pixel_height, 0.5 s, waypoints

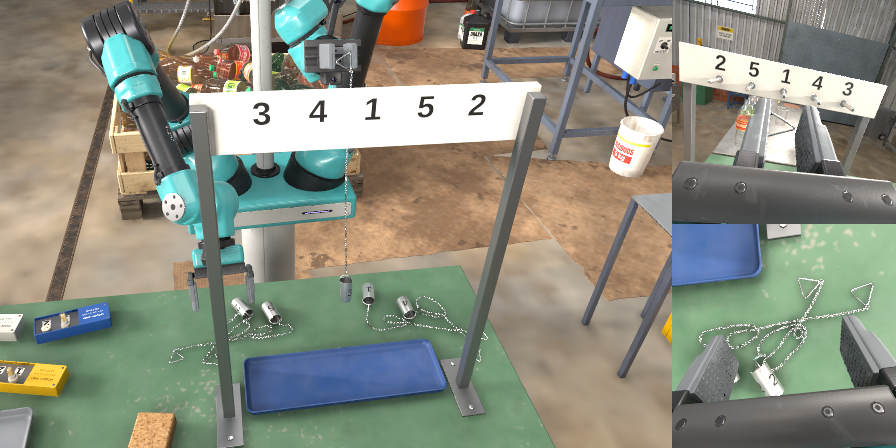R -182 821 845, 14 82 -55, -97 0 -25, 94. L 24 359 932, 22 -35 -91, -97 -3 -23, 26. Camera 910, 3 60 80, 100 -4 0

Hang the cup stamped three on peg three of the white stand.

R223299089 L341057551500500497494
